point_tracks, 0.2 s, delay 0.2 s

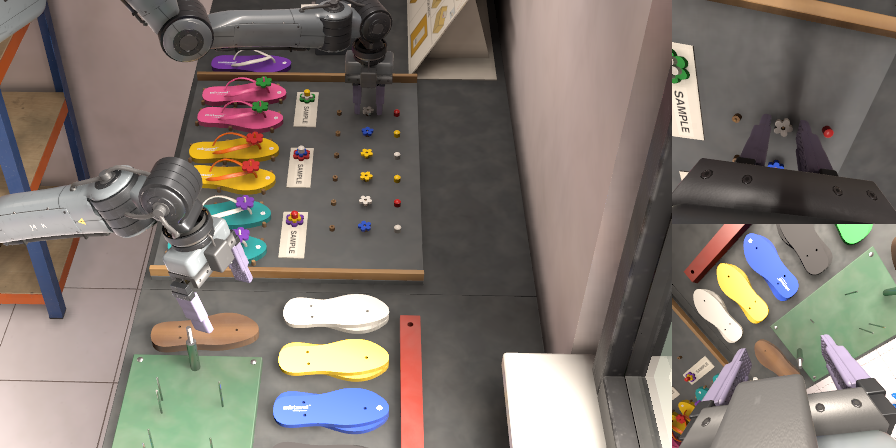R -166 108 1454, 26 74 63, -49 66 -57, 94. L 68 -244 2072, 1 73 68, 100 4 -5, 35. Base. Camera 2080, -1 -73 -69
0: (192.8, 237.4, 1.379)
1: (242.6, 270.6, 1.487)
2: (199.0, 325.3, 1.421)
10: (368.4, 56.6, 1.990)
11: (380.7, 105.7, 2.071)
12: (354.4, 104.9, 2.073)
base: (0.000, 0.000, 0.000)

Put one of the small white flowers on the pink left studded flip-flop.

0: (192.8, 237.5, 1.379)
1: (242.5, 270.6, 1.487)
2: (199.0, 325.4, 1.421)
10: (368.3, 56.8, 1.990)
11: (376.8, 105.8, 2.071)
12: (358.2, 105.2, 2.073)
